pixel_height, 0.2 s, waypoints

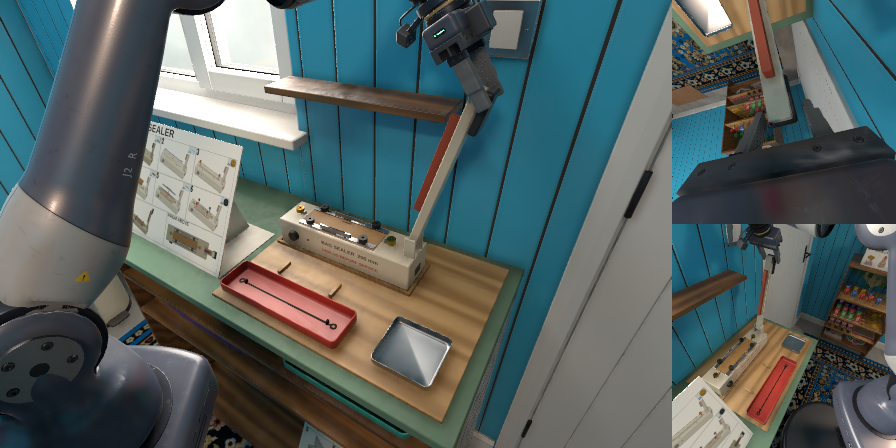R 208 187 553, 47 82 -32, 55 1 84, 54. Base. Camera 600, -3 59 81, 100 6 0

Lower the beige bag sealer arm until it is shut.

R490096411500500500500 B500500500
